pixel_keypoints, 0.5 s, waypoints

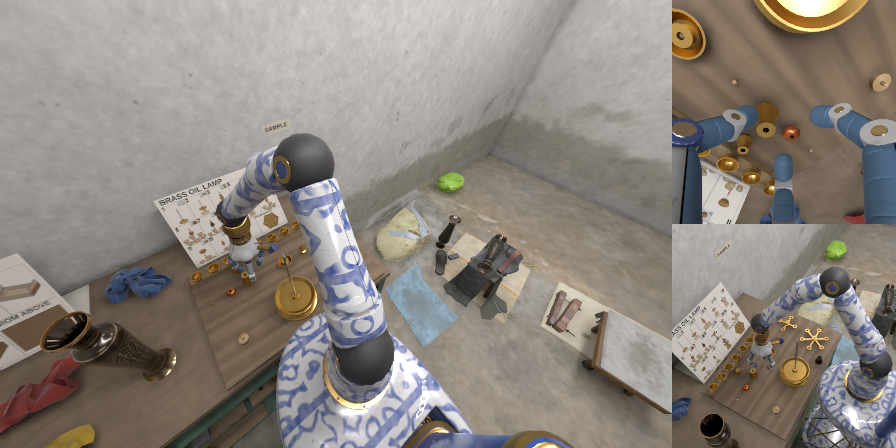R -285 151 766, -6 73 68, -55 54 -63, 51, tips 0 -34 146, 29 17 147, -29 16 146. Base. Camera 826, 0 -66 -75

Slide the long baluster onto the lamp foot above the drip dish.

R420520660421559600407567597i500500500m500500500
